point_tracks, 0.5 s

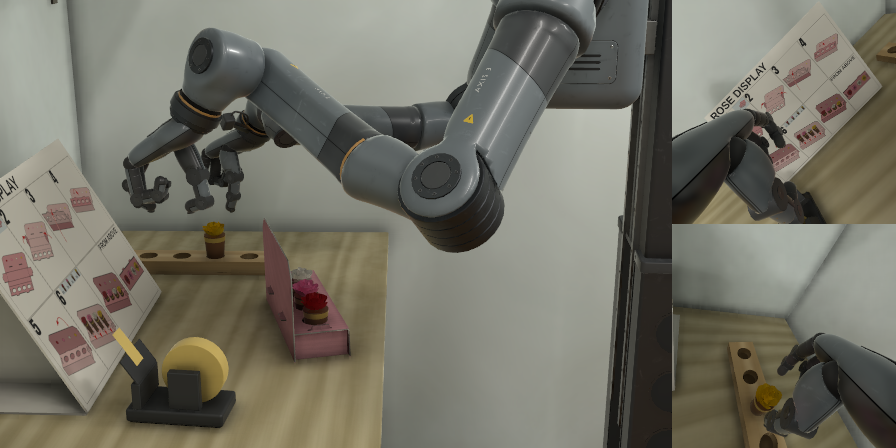R -202 -44 1765, -10 97 23, -67 -23 70, 30, tips 17 14 124, 26 79 125, 6 44 75, -13 40 66. L -216 -13 1323, 9 96 28, 97 -2 -25, 28, tips 18 -16 108, 27 -77 109, 6 -44 75, -13 -40 67. Base. Camera 618, -1 -95 -30
0: (223.4, 129.0, 1.737)
1: (226.8, 200.9, 1.747)
2: (209.6, 194.6, 1.782)
3: (0.017, 0.014, 0.124)
4: (0.026, 0.079, 0.125)
5: (0.006, 0.044, 0.075)
6: (-0.013, 0.040, 0.066)
10: (155.8, 121.9, 1.290)
11: (185.8, 212.7, 1.317)
12: (151.4, 213.4, 1.329)
13: (0.018, -0.016, 0.108)
14: (0.027, -0.077, 0.109)
15: (0.006, -0.044, 0.075)
16: (-0.013, -0.040, 0.067)
base: (0.000, 0.000, 0.000)

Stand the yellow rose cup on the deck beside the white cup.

0: (219.3, 154.1, 1.763)
1: (223.4, 225.2, 1.771)
2: (205.1, 217.9, 1.809)
3: (0.017, 0.012, 0.124)
4: (0.026, 0.081, 0.125)
5: (0.006, 0.044, 0.074)
6: (-0.013, 0.041, 0.066)
10: (155.7, 122.0, 1.290)
11: (185.8, 212.8, 1.317)
12: (151.2, 213.5, 1.329)
14: (0.027, -0.077, 0.108)
